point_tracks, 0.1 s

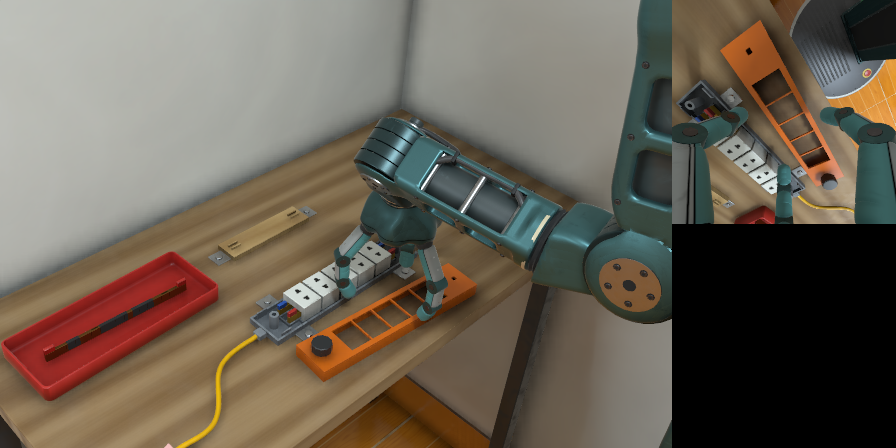R 72 75 1029, -5 79 61, -36 55 -75, 95, tips 0 -56 153, 48 28 152, -48 28 153. Base. Camera 733, 5 -79 -61
0: (402.4, 206.1, 0.956)
1: (406.1, 256.2, 1.072)
2: (378.1, 312.1, 0.986)
3: (0.000, -0.056, 0.153)
4: (0.048, 0.028, 0.152)
5: (-0.048, 0.028, 0.153)
base: (0.000, 0.000, 0.000)

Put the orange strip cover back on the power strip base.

0: (400.5, 220.6, 0.969)
1: (404.3, 268.4, 1.086)
2: (376.3, 324.9, 0.999)
4: (0.049, 0.028, 0.152)
5: (-0.049, 0.028, 0.153)
